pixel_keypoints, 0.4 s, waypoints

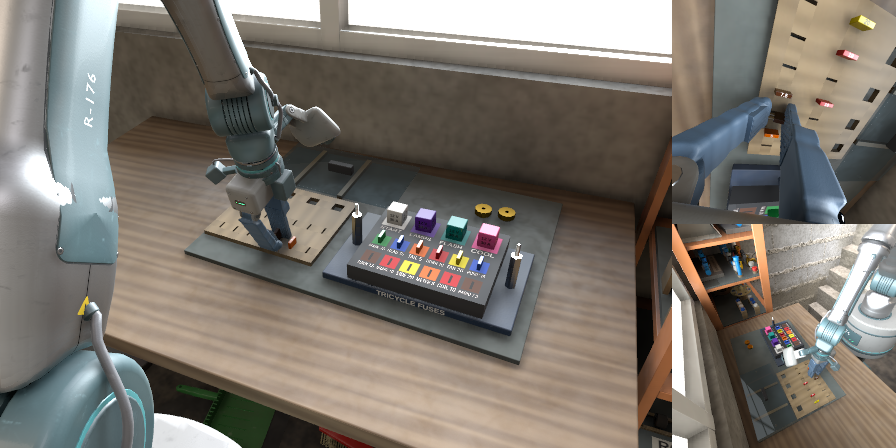R -92 14 868, 12 68 72, 43 -69 58, 17. Base. Camera 559, -4 -80 -60

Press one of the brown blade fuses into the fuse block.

R427413483440503490446491479 B500500500
